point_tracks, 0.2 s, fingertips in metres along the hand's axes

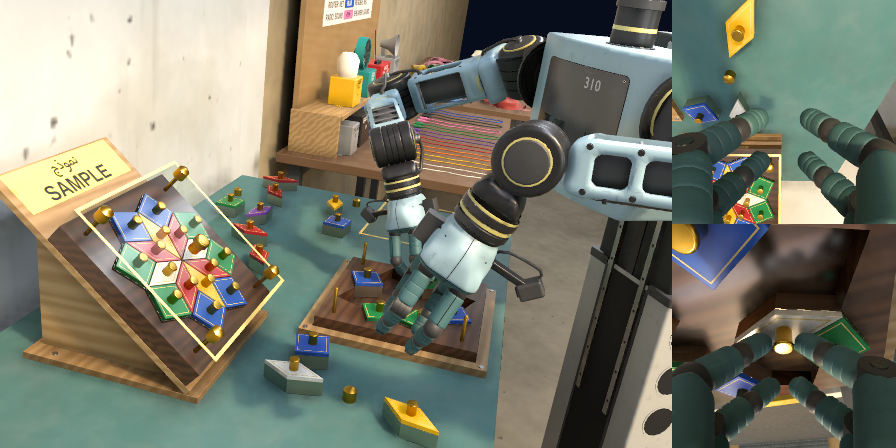R 145 83 1125, 24 96 12, 57 -23 79, 15, tips 18 -16 131, 19 15 131, -19 11 129, -19 -11 129. L 72 106 718, -50 76 41, -26 32 -91, 21, tips 19 19 131, 19 -19 131, -19 -19 131, -19 19 131. Base. Camera 522, 10 -93 -36
0: (405.9, 203.0, 1.111)
1: (417.2, 275.8, 1.111)
2: (426.9, 269.7, 1.139)
3 thumb: (0.018, -0.016, 0.131)
4 index: (0.019, 0.015, 0.131)
5 middle: (-0.019, 0.011, 0.129)
6 ring: (-0.019, -0.011, 0.129)
10: (468.3, 237.9, 0.669)
11: (399.6, 332.1, 0.700)
12: (406.1, 314.4, 0.737)
13 thumb: (0.019, 0.019, 0.131)
14 index: (0.019, -0.019, 0.131)
15 middle: (-0.019, -0.019, 0.131)
16 ring: (-0.019, 0.019, 0.131)
base: (0.000, 0.000, 0.000)

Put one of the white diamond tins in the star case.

0: (405.9, 203.0, 1.111)
1: (416.5, 276.2, 1.109)
2: (427.5, 269.3, 1.140)
3 thumb: (0.018, -0.018, 0.131)
4 index: (0.019, 0.018, 0.131)
5 middle: (-0.019, 0.014, 0.129)
6 ring: (-0.019, -0.013, 0.129)
10: (468.4, 237.9, 0.669)
11: (399.6, 332.0, 0.700)
12: (406.2, 314.3, 0.737)
